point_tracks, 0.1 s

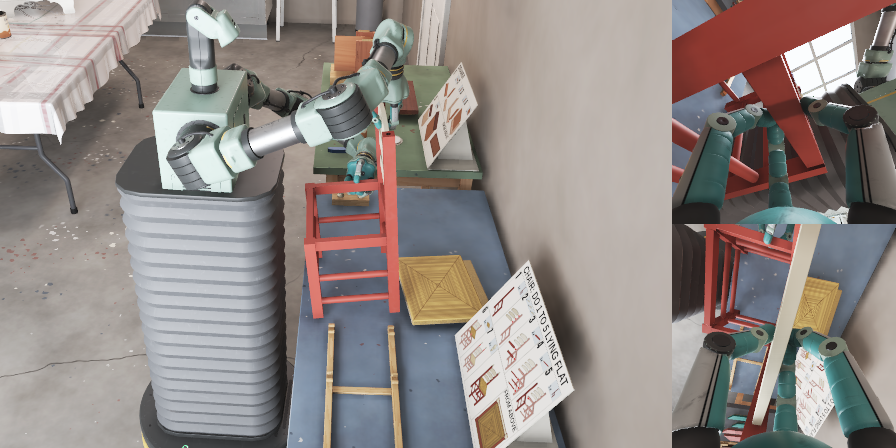R 126 -247 1667, -1 69 72, 97 17 -16, 5, tips 0 -17 146, 6 4 146, -3 7 142. L 58 -105 1935, -17 53 -83, 7 -83 -55, 19, tips 0 26 146, 7 -12 141, -3 -13 141. Base. Camera 1244, 2 -83 -56
0: (388.7, 83.0, 1.580)
1: (380.7, 122.9, 1.669)
2: (390.4, 124.4, 1.665)
3: (0.000, -0.017, 0.146)
4: (0.006, 0.004, 0.146)
5: (-0.003, 0.007, 0.142)
10: (360.9, 167.5, 2.035)
11: (355.7, 181.0, 1.925)
12: (354.5, 192.6, 1.946)
13: (0.000, 0.026, 0.146)
14: (0.007, -0.012, 0.141)
15: (-0.003, -0.013, 0.141)
base: (0.000, 0.000, 0.000)

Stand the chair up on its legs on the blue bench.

0: (393.9, 85.9, 1.590)
1: (380.0, 124.8, 1.680)
2: (399.0, 128.2, 1.672)
3: (0.000, 0.013, 0.127)
4: (-0.027, -0.015, 0.114)
5: (0.020, -0.012, 0.119)
10: (363.2, 172.2, 2.042)
11: (357.3, 187.2, 1.935)
12: (356.4, 194.3, 1.948)
13: (0.000, -0.005, 0.130)
14: (-0.013, 0.007, 0.123)
15: (0.013, 0.008, 0.123)
